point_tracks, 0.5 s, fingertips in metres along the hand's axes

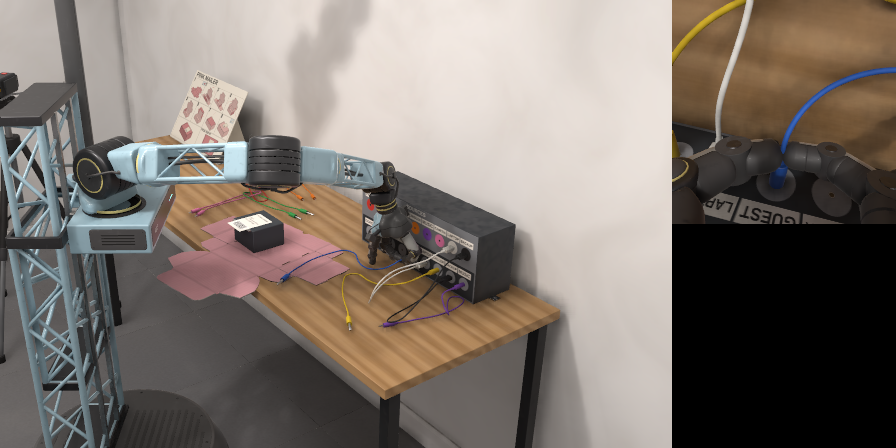R 194 108 2319, 29 85 45, -65 -17 74, 0, tips 0 -13 157, 30 103 172, 0 9 159, -30 107 171. Base. Camera 1112, 0 -91 -42
0: (391.8, 225.2, 2.265)
1: (405.3, 261.3, 2.312)
2: (400.3, 259.9, 2.326)
3 thumb: (0.000, -0.013, 0.157)
4 index: (0.030, 0.103, 0.172)
5 middle: (0.000, 0.009, 0.159)
6 ring: (-0.030, 0.107, 0.171)
base: (0.000, 0.000, 0.000)

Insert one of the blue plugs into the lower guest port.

0: (391.4, 224.9, 2.269)
1: (405.3, 260.9, 2.314)
2: (400.3, 259.5, 2.329)
3 thumb: (0.000, -0.001, 0.149)
5 middle: (0.000, -0.011, 0.145)
6 ring: (-0.030, 0.112, 0.168)
base: (0.000, 0.000, 0.001)
